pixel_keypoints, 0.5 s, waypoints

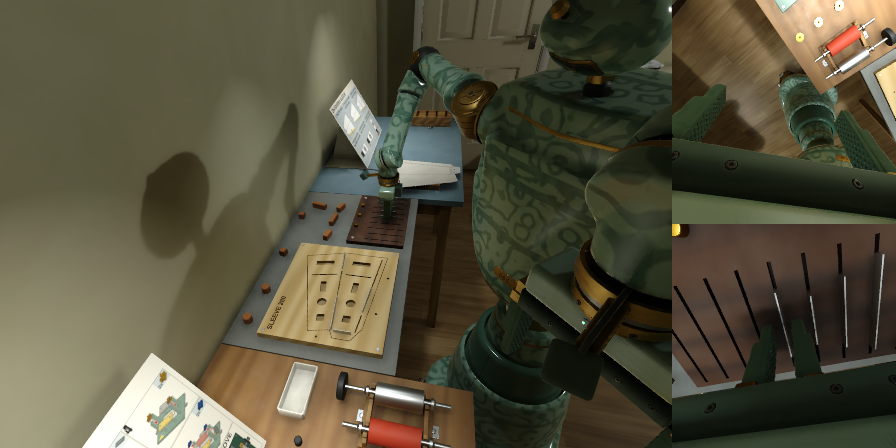R 180 -39 1232, 8 79 61, 25 -60 76, 17. L 202 147 309, 8 79 60, -43 -52 74, 110. Base. Camera 762, -8 -79 -60

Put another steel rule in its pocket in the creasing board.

R551442506550490506551481505 L786615499 B500500500
